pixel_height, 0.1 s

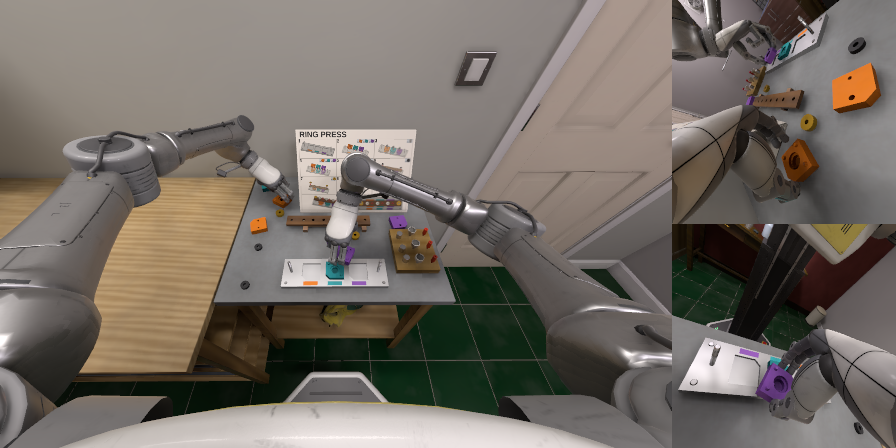R 21 537 348, -1 100 1, -39 0 -92, 45, tips 14 20 134, 25 81 135, 7 81 135, -11 46 60. L -207 565 616, 19 94 29, -84 0 55, 61, tips 12 -12 134, 26 -90 135, 7 -89 135, -11 -44 71. Base. Head 0 50. Camera 606, 0 77 64, 100 0 0

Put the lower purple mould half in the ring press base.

R349256062499482499485t500521496i499489498m499489497r500500500 L279193040500500500501t500500500i500500500m500500500r500500500 B500500500
